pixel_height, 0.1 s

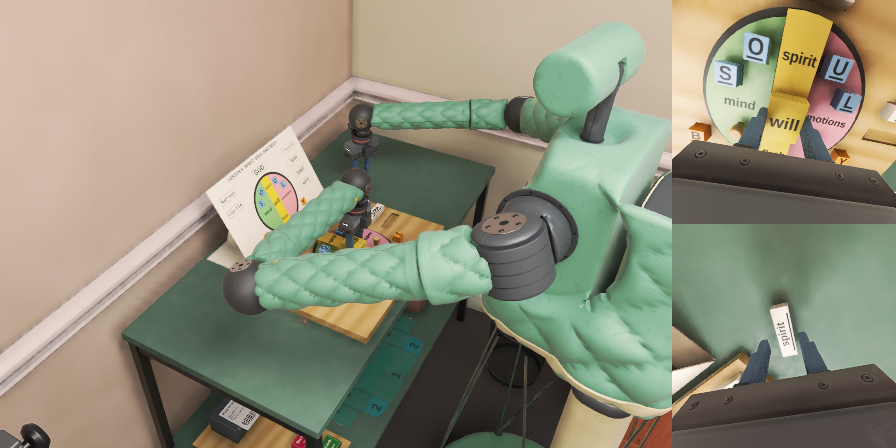R 81 1172 1772, 0 100 0, 81 0 58, 40. L 51 1161 1376, 0 100 0, 49 0 87, 45. Base. Camera 1236, 0 62 78, 100 0 0

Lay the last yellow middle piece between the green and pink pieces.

R360170061500500500500 L354242075500500500490 B500500500
